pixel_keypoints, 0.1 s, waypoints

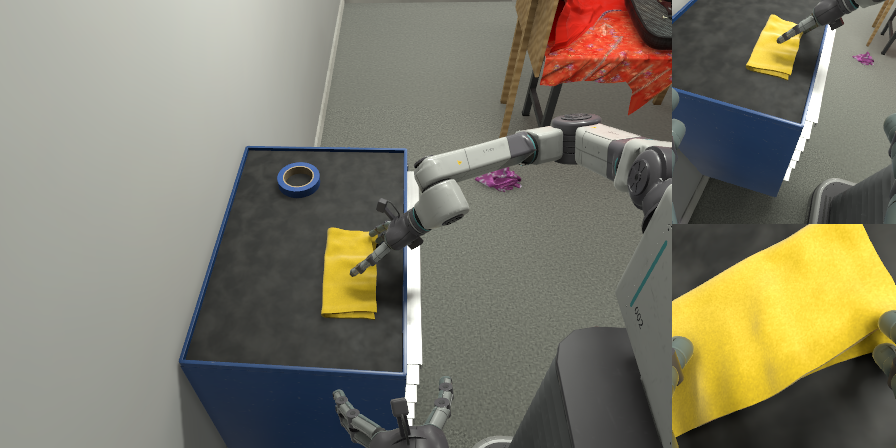R 71 65 1199, -62 44 65, 40 -54 74, 119, tips 0 -69 146, 12 67 147, -12 67 147. L 79 238 734, -7 -30 95, 98 -18 1, 126, tips 0 75 145, 12 -74 147, -12 -74 147. Camera 1935, -5 -67 -74

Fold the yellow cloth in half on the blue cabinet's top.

R567503506518566503540511507t500500500i500500500m500501500 L574845501607739501505768500
